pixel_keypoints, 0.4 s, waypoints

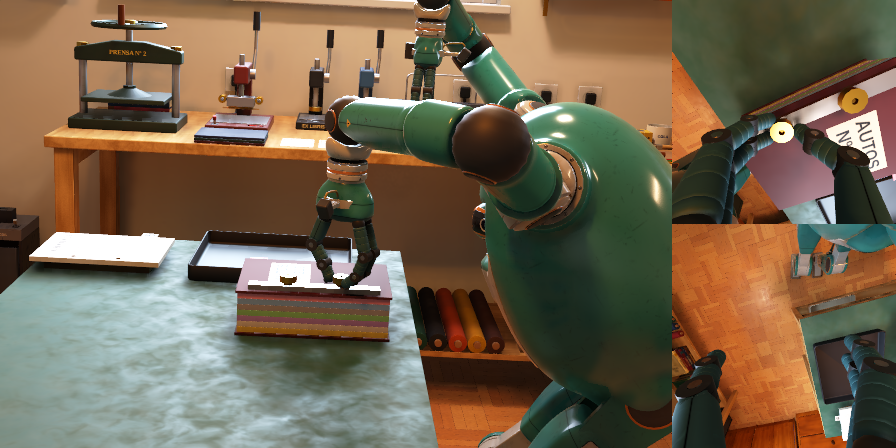R 176 -226 1936, -5 97 25, -22 23 -95, 126, tips 0 -75 146, 12 74 147, -12 74 147. L 6 77 1460, -6 97 25, -88 -17 44, 19, tips 0 18 145, 12 -17 147, -12 -18 147. Base. Camera 538, 5 -97 -25

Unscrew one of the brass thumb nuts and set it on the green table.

R591240500 L508460499497575491509574508t500481492i500515494m500515494 B500500500
